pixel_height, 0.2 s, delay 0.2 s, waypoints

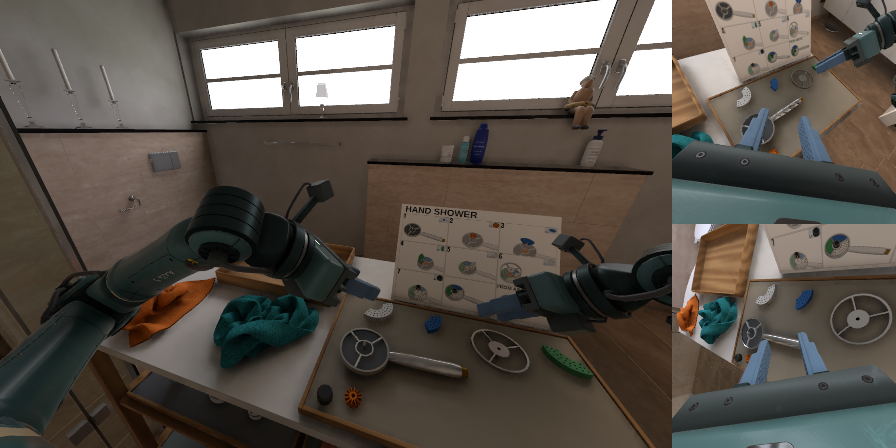R 284 298 309, -43 74 51, 90 40 17, 39. L 38 214 284, 70 61 37, 47 0 -88, 42. Base. Camera 482, 0 38 92, 100 0 0

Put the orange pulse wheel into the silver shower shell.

R469304154473560479500 L363334158484499527500 B500500500
